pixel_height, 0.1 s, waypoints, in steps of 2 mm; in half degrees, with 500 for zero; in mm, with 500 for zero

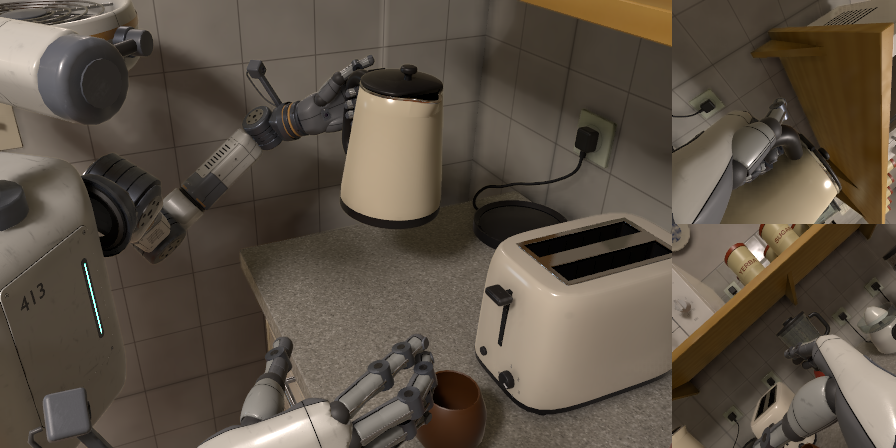R 5 334 379, 38 -1 92, 89 -28 -37, 96, tips 15 -12 123, 21 106 124, 4 106 125, -13 107 122, -28 104 102. L 39 324 945, 45 -27 -85, -83 23 -51, 0, tips 54 -100 78, 22 -47 79, 5 -42 73, -12 -40 68, -29 -44 66. Camera 1548, 0 50 87, 100 1 0

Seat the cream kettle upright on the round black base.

R344351608500500500500 L389089615498479497500t501500500i500500497m500500496r500499496l500500499
